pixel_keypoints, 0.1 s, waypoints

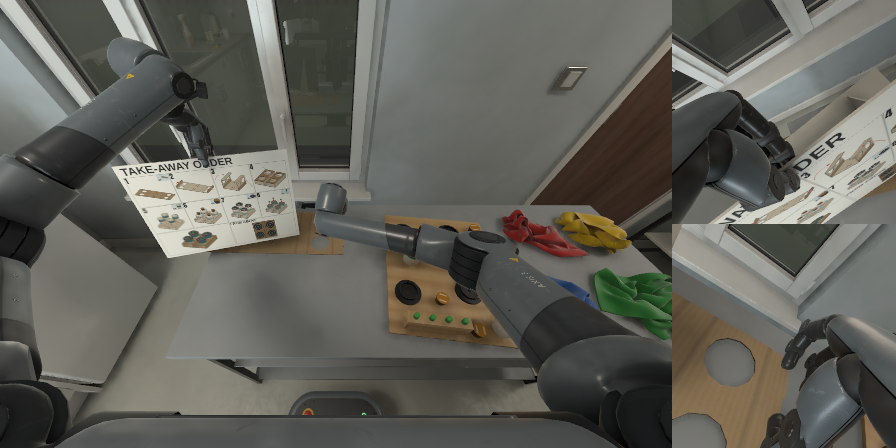R -8 -15 795, 1 67 74, 19 -73 66, 28, tips 18 16 107, 27 77 109, 6 44 75, -13 40 67. L -343 -167 591, 6 87 48, 20 46 -86, 0, tips 17 -38 123, 24 -53 125, 6 -52 124, -13 -52 121. Base. Head 0 49. Camera 653, 0 -66 -75

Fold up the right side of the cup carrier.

R487458511487505507491486515t500500500i500500500m500500500r500501500 L353328498368406492371402504t503482493i499510496m500505498r500501500 B500500500 E496500
